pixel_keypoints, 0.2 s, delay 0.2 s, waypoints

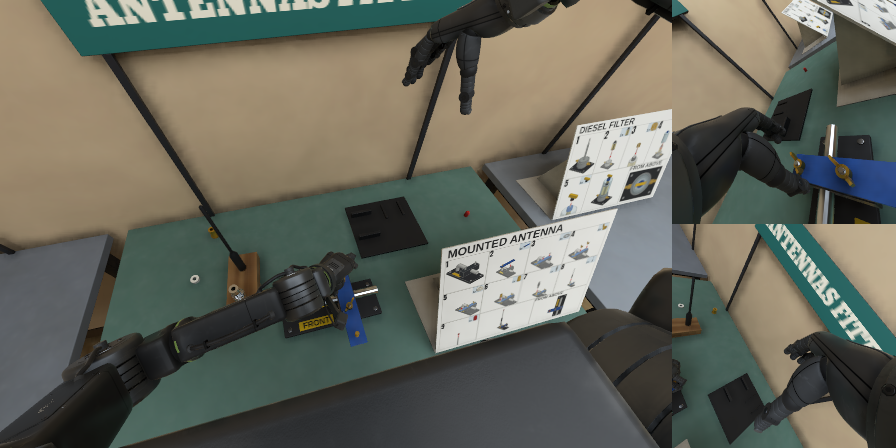R 141 -186 364, -1 58 82, -63 -64 45, 81, tips 13 -10 103, 18 89 104, 3 90 105, -11 90 102, -24 88 86. L 19 128 607, 9 46 88, -57 75 -33, 63, tips 13 -1 105, 17 -82 107, 4 -71 105, -8 -34 55, -18 -33 50. Base. Head -14 55. Camera 710, 0 -57 -82

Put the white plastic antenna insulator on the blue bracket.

R636136497630325499573281500t500500500 L503555501495607496519555506t499511498i503492497m501482501r500500500l500501500 B500500500
